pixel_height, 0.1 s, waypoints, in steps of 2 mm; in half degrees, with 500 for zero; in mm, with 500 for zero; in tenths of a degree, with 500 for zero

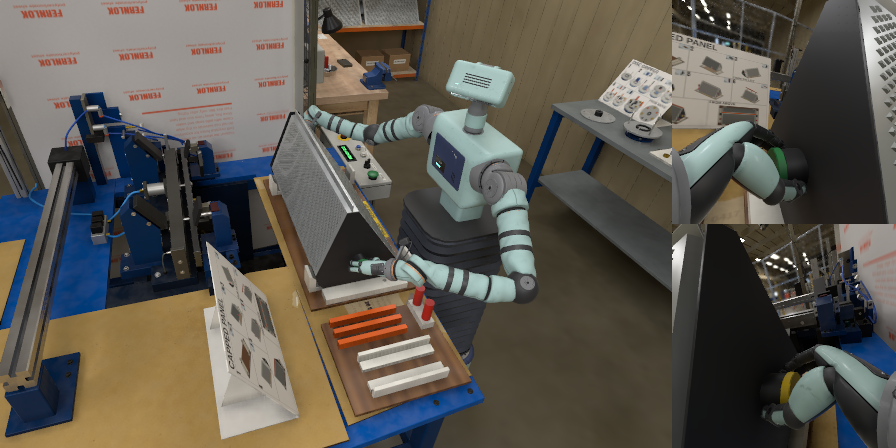R -100 941 1685, 26 47 -84, -96 0 -29, 38, tips 12 14 104, 17 65 105, 3 65 106. L 125 941 1009, -28 52 81, 95 -1 33, 38, tips 12 -14 104, 16 -65 105, 3 -65 105. Base. Camera 1984, 3 62 78, 100 -5 0

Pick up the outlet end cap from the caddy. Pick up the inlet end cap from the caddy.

R302151522500499499486t504532489i500480495m501489497 L360260521500500499486t505467488i499522494m501512497 B500499500
